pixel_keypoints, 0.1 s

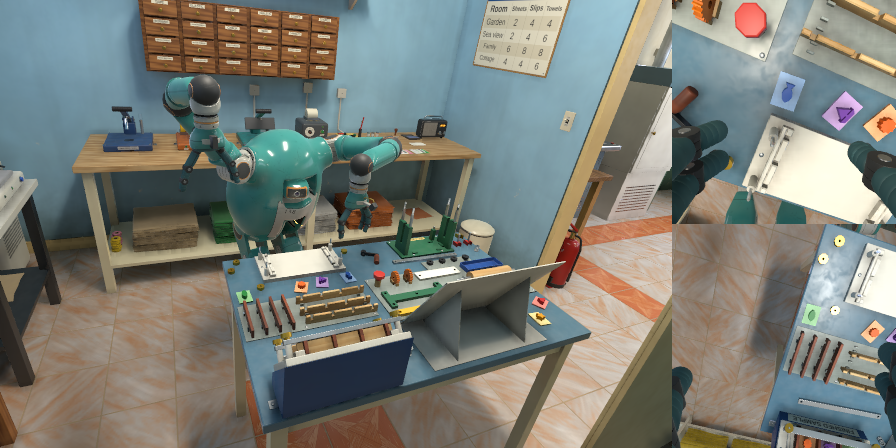R -339 -115 1043, -9 89 45, 75 -24 62, 126, tips 0 -75 146, 12 74 147, -12 74 147. L 59 22 1326, -9 89 45, -75 24 -62, 85, tips 0 55 146, 12 -47 147, -12 -47 147. Base. Camera 805, 9 -89 -45

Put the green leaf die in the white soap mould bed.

R371369500 L518482519505534522523523514t500492500i500511500m500511500
